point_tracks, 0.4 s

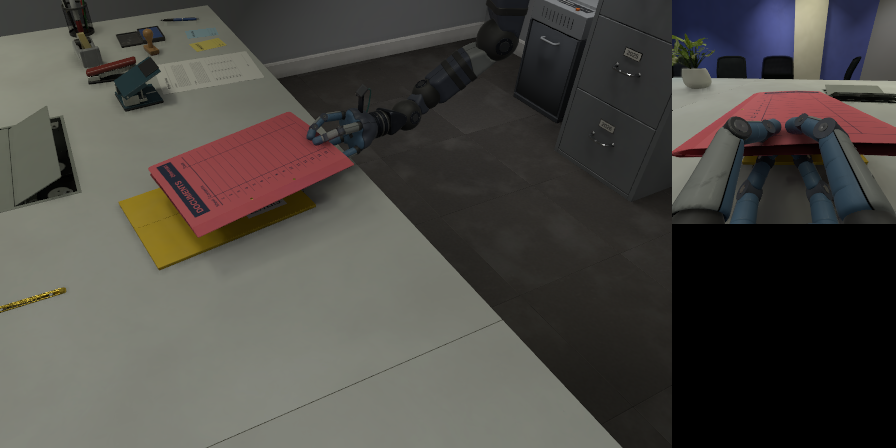R -44 -173 1183, -83 33 -45, -42 17 89, 15, tips 0 -16 146, 15 -2 146, -2 15 145, -15 3 145. Base. Camera 726, 0 -77 -64
0: (359.8, 128.2, 1.237)
1: (317.6, 139.7, 1.167)
2: (311.3, 144.7, 1.199)
3: (0.000, -0.016, 0.146)
4: (0.015, -0.002, 0.146)
5: (-0.002, 0.015, 0.145)
6: (-0.015, 0.003, 0.145)
base: (0.000, 0.000, 0.000)

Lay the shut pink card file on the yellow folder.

0: (355.4, 129.6, 1.236)
1: (311.5, 142.3, 1.173)
2: (307.9, 145.1, 1.191)
3: (-0.001, -0.005, 0.140)
4: (0.001, 0.008, 0.139)
5: (0.008, 0.004, 0.139)
6: (-0.003, -0.009, 0.139)
